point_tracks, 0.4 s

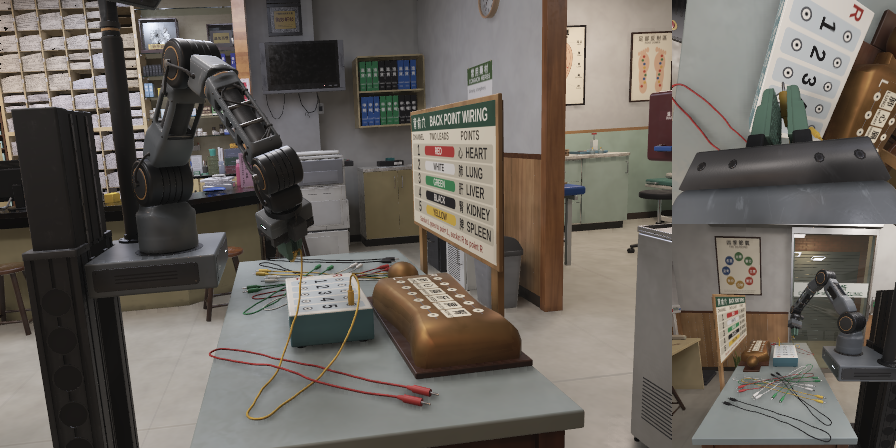R -92 48 1025, 6 76 65, 75 -46 47, 11. Base. Camera 390, -6 -98 -16
0: (281.2, 199.8, 0.947)
1: (282.5, 251.2, 1.018)
2: (294.7, 243.7, 1.033)
base: (0.000, 0.000, 0.000)

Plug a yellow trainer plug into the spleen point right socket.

0: (335.1, 175.1, 0.933)
1: (347.5, 234.7, 0.979)
2: (351.5, 229.2, 0.995)
